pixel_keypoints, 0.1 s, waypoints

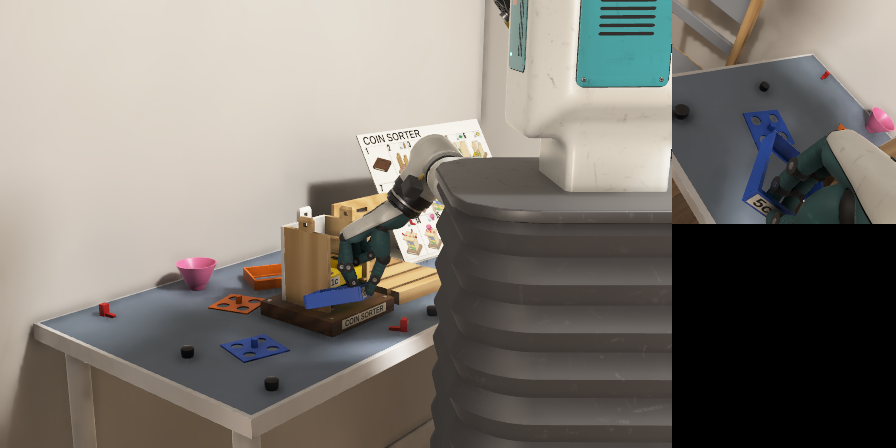R 42 97 1278, -2 99 16, -96 -7 25, 0, tips 15 38 124, 24 52 125, 6 53 125, -10 42 56, -22 42 51. Base. Camera 516, -1 -97 -24

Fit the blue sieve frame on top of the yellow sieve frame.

R544474502549588505534586507t501510496i498494498m500496498r500500500l501499501 B500500500
